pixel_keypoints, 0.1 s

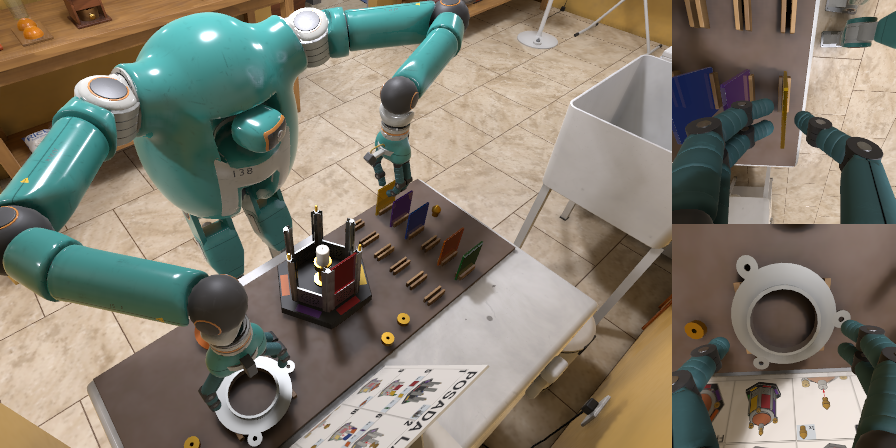R -144 254 703, 0 66 75, 76 -48 43, 104, tips 0 -61 145, 12 60 147, -12 60 147. L 122 -92 1011, 0 68 74, -64 -57 52, 19, tips 0 19 145, 12 -17 146, -12 -17 147. Base. Camera 777, 0 -67 -74

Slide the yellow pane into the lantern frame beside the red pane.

R399680500376768499443694502t500500501i500500500m500500501 L556378500546435498555446502t500498500i500502500m500503499 B500500500
